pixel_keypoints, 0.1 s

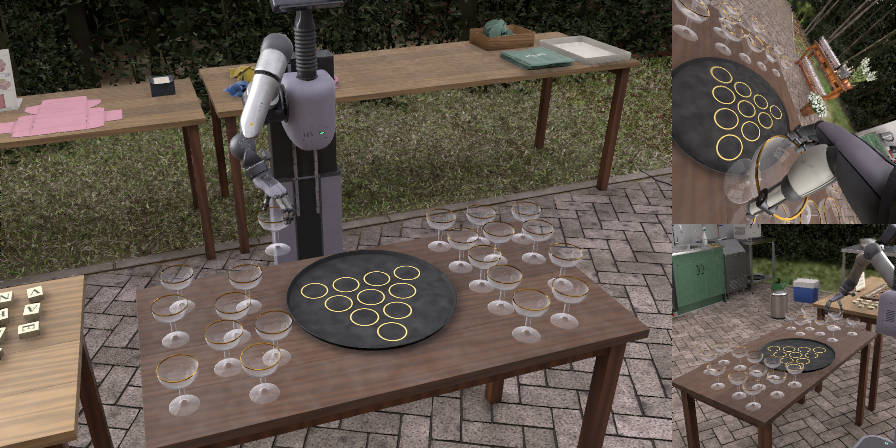R -154 -27 1755, 2 88 48, 80 27 -54, 79, tips 11 -9 103, 19 80 106, 3 84 105, -11 85 102. Base. Camera 1055, -3 -88 -48

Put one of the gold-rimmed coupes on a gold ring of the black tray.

R461431486449488481478497493t501529503i498486501m501491500r501494501
